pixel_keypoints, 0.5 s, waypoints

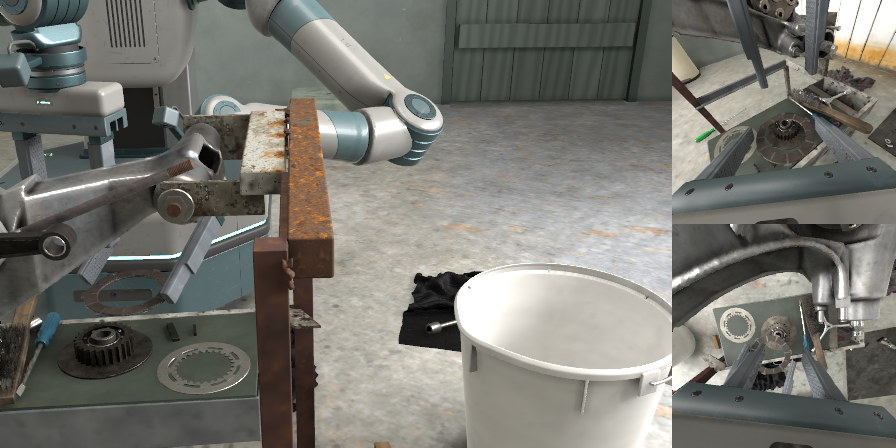R -290 9 796, 0 93 37, -98 -7 18, 67. L -252 70 863, -34 80 -49, -91 -15 38, 113. Camera 701, 0 -93 -38

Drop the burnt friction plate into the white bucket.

R212321501271484499187474503 L393411584337526598419537632
